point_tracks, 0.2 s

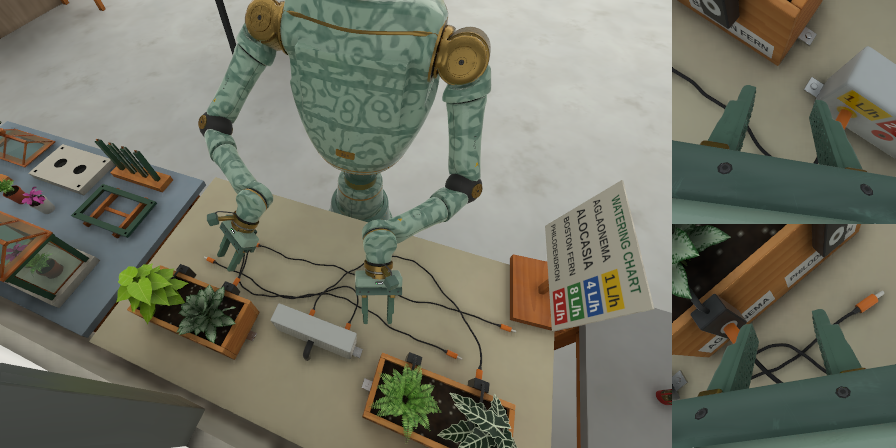R -307 101 891, -48 79 39, -64 -62 46, 50. L 105 238 802, 1 97 23, -100 1 1, 50. Base. Camera 902, -4 -54 -84
0: (241.5, 225.5, 0.844)
1: (232.0, 267.3, 0.875)
2: (220.2, 250.7, 0.907)
10: (377.3, 272.6, 0.774)
11: (362.7, 317.1, 0.802)
12: (390.2, 316.9, 0.801)
base: (0.000, 0.000, 0.000)

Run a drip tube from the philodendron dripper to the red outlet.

0: (239.6, 227.7, 0.845)
1: (226.5, 266.8, 0.882)
2: (218.6, 248.2, 0.917)
10: (384.6, 276.0, 0.767)
11: (374.5, 322.4, 0.792)
12: (401.8, 318.5, 0.796)
